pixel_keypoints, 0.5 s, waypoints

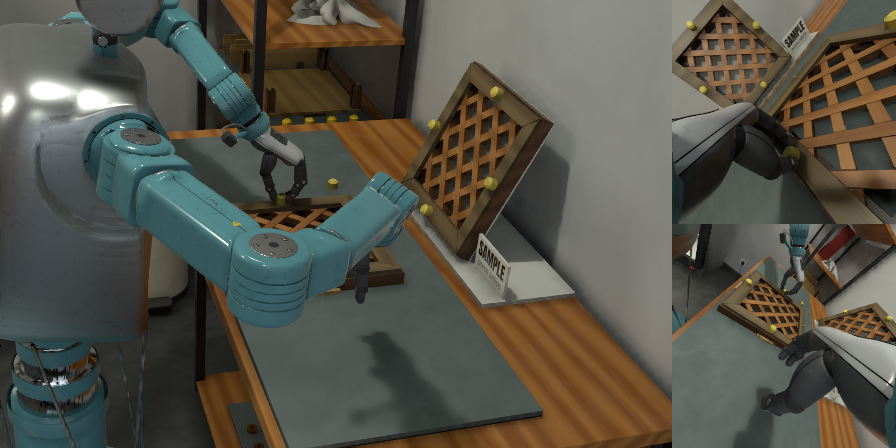R 36 89 1569, -8 87 48, -5 -49 87, 60, tips 15 9 124, 24 84 125, 6 84 125. L -106 -58 1971, -8 87 48, -100 -4 -8, 13, tips 14 -31 124, 23 -59 125, 5 -59 125. Base. Camera 965, 8 -87 -48

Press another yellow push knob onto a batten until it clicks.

R528483500523605499520563501t500500500i500500500m500500500 L449371499436453499456454500t500503500i500497500m500497501 B500500500
